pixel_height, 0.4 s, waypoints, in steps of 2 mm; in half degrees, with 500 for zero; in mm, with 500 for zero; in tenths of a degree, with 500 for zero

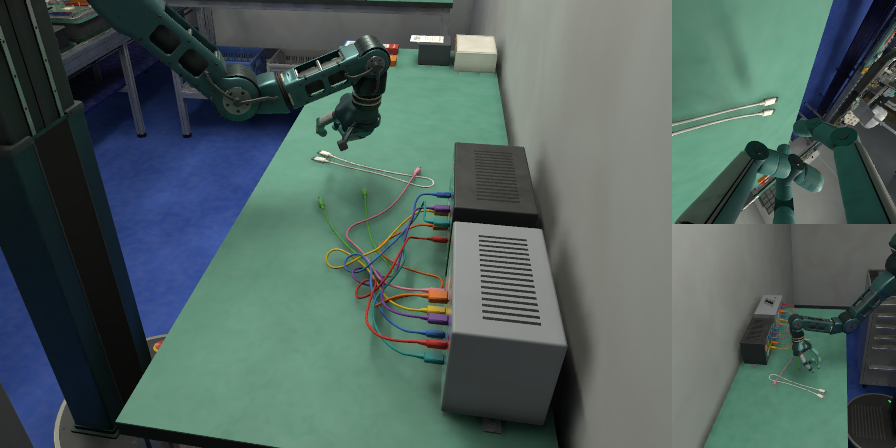R -12 536 1174, -47 66 59, -48 -75 45, 32, tips 0 30 106, 19 11 152, -19 11 152. Base. Camera 1488, -1 56 83, 100 1 0

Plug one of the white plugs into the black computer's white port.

R322145448490459501499t500499500i501500500m500500500
